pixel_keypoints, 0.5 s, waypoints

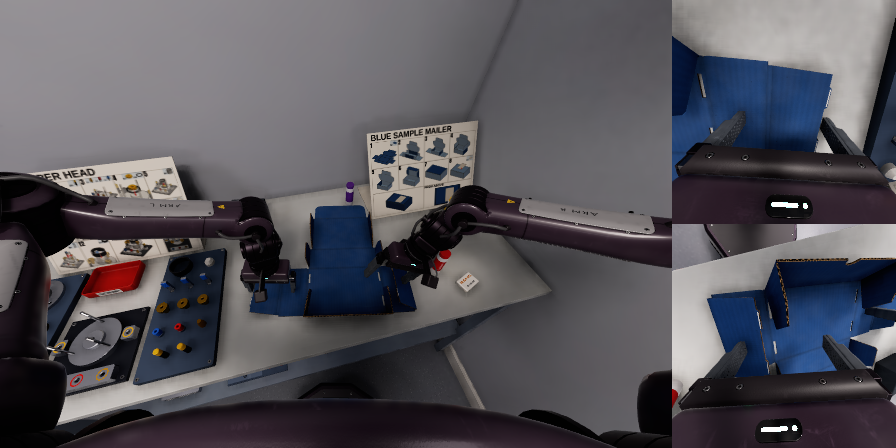R 140 143 614, -39 62 69, -92 -23 -31, 110. L -184 184 646, -9 65 75, -100 -3 -9, 109. Base. Head 0 49. Camera 628, 0 -66 -75

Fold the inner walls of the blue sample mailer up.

R570552541560588533525577534 L421561494414596511460590479 B500500500 E500500
